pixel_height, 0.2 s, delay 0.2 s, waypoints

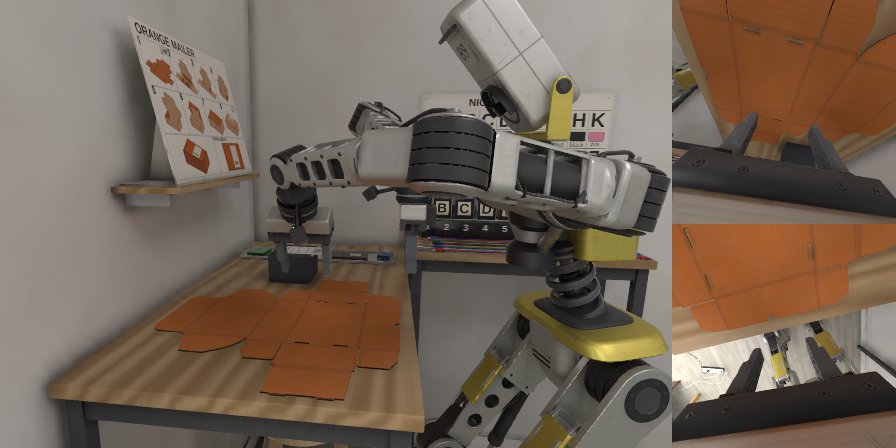R 148 221 793, 0 100 0, 15 0 99, 60. L -55 221 763, 7 91 42, -99 0 16, 70. Base. Camera 349, 0 18 98, 100 -1 0

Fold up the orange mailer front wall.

R410261128500499500500 L306264129500500500500 B507500505
